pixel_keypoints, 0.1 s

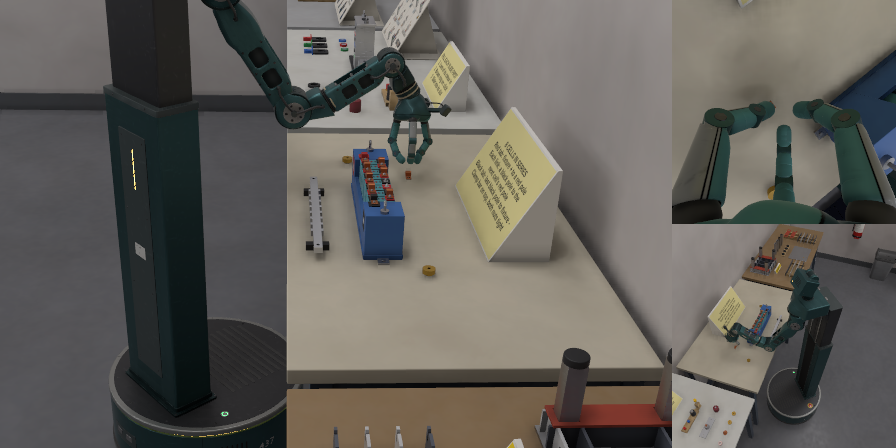R 186 -166 2165, -4 100 9, -86 2 -51, 25, tips 0 -21 152, 18 10 152, -18 10 153. Base. Camera 856, 3 -90 -44

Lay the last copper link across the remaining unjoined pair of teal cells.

R573335507578405507566405509t500500500i500500500m500500500 B500500500
